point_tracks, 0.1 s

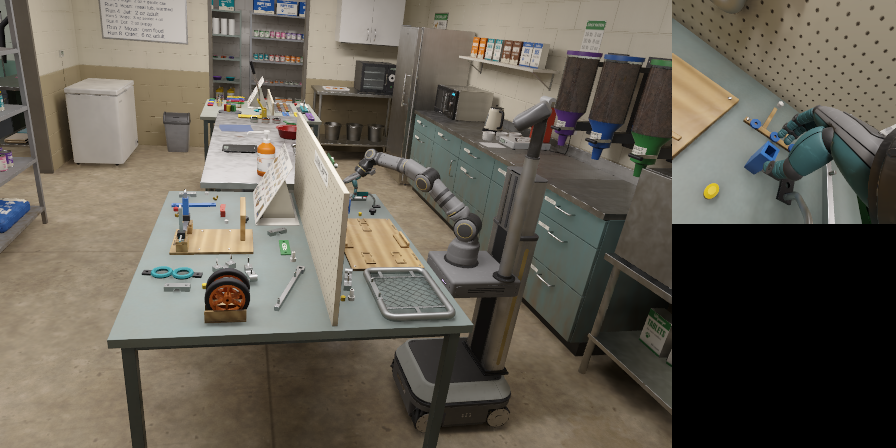R 58 -132 2276, -6 97 22, -99 -4 -12, 38, tips 13 14 105, 18 65 105, 3 64 106. Base. Camera 831, 8 -92 -38
0: (349.0, 169.6, 2.250)
1: (353.2, 195.2, 2.280)
2: (341.2, 194.7, 2.273)
3: (0.013, 0.014, 0.105)
4: (0.018, 0.065, 0.105)
5: (0.003, 0.064, 0.106)
base: (0.000, 0.000, 0.000)

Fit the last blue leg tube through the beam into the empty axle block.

0: (348.7, 174.7, 2.255)
1: (352.9, 200.2, 2.285)
2: (341.0, 199.7, 2.278)
5: (0.003, 0.065, 0.106)
